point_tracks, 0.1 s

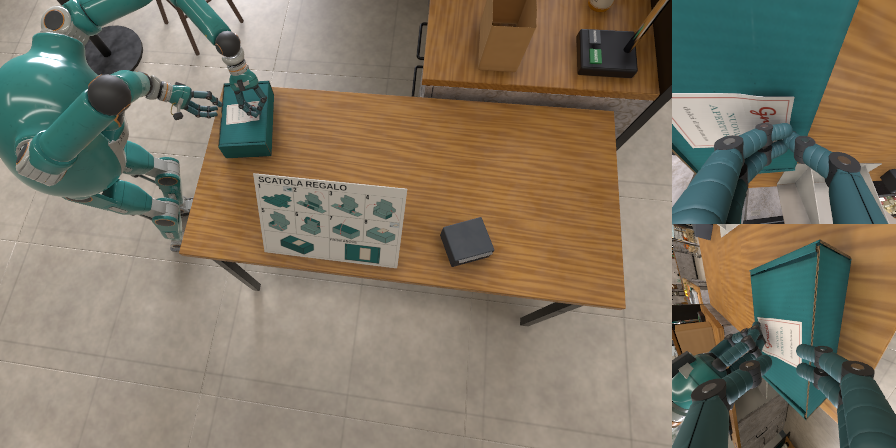R -396 -383 1481, 81 15 56, -58 32 75, 26, tips 0 -22 146, 12 21 147, -12 21 146. L -266 -375 1502, 23 67 70, 97 -13 -19, 0, tips 0 7 144, 12 0 141, -12 -2 146. Base. Camera 1364, -8 -33 -94
0: (177.4, 95.0, 1.413)
1: (217.0, 102.7, 1.463)
2: (211.7, 109.8, 1.498)
3: (0.000, -0.022, 0.146)
4: (0.012, 0.021, 0.147)
5: (-0.012, 0.021, 0.146)
10: (241.6, 77.8, 1.417)
11: (258.0, 109.7, 1.500)
12: (252.3, 110.8, 1.503)
13: (0.000, 0.007, 0.144)
14: (0.012, 0.000, 0.141)
15: (-0.012, -0.002, 0.146)
base: (0.000, 0.000, 0.000)

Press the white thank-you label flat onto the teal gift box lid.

0: (179.3, 95.5, 1.383)
1: (217.7, 104.9, 1.453)
2: (210.1, 110.8, 1.483)
10: (242.3, 79.1, 1.425)
11: (258.3, 110.8, 1.508)
12: (252.6, 111.9, 1.511)
13: (0.000, 0.006, 0.144)
14: (0.012, -0.007, 0.145)
